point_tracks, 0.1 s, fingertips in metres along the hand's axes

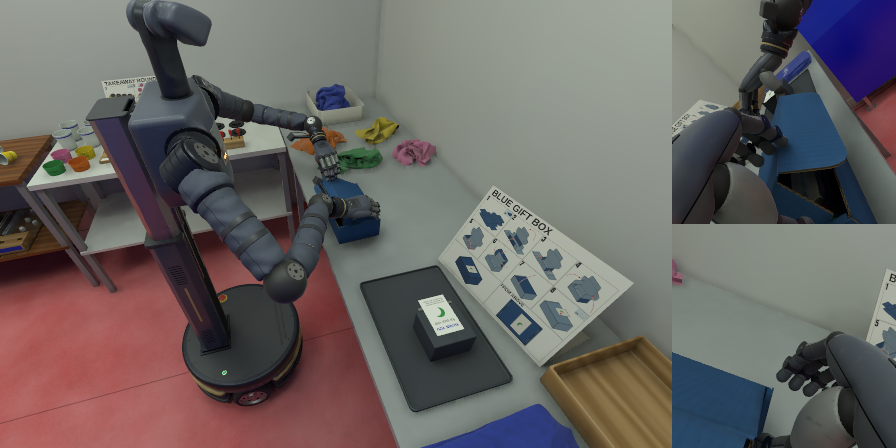R 91 -36 1155, 24 37 90, 91 -42 -7, 50, tips 16 14 125, 21 79 125, 4 79 125, -13 80 122, -27 82 109. L -37 -182 1297, 20 94 29, -26 -23 94, 71, tips 15 -8 125, 22 -93 126, 4 -95 125, -12 -87 122, -28 -89 109. Base. Camera 867, -2 -75 -66
0: (355.1, 196.9, 1.047)
1: (352.2, 216.6, 1.157)
2: (371.0, 208.0, 1.153)
3 thumb: (0.016, 0.014, 0.125)
4 index: (0.021, 0.079, 0.125)
5 middle: (0.004, 0.079, 0.125)
6 ring: (-0.013, 0.080, 0.122)
7 little: (-0.027, 0.082, 0.109)
10: (318.5, 144.4, 1.262)
11: (322.6, 174.5, 1.339)
12: (328.1, 176.9, 1.254)
13 thumb: (0.015, -0.008, 0.125)
14 index: (0.022, -0.093, 0.126)
15 middle: (0.004, -0.095, 0.125)
16 ring: (-0.012, -0.087, 0.122)
17 little: (-0.028, -0.089, 0.109)
base: (0.000, 0.000, 0.000)

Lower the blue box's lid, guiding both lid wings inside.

0: (353.7, 200.2, 1.030)
1: (351.0, 219.9, 1.140)
2: (369.9, 211.2, 1.136)
10: (315.8, 151.0, 1.274)
11: (319.4, 180.0, 1.355)
12: (324.9, 183.6, 1.270)
14 index: (0.022, -0.092, 0.126)
15 middle: (0.004, -0.094, 0.125)
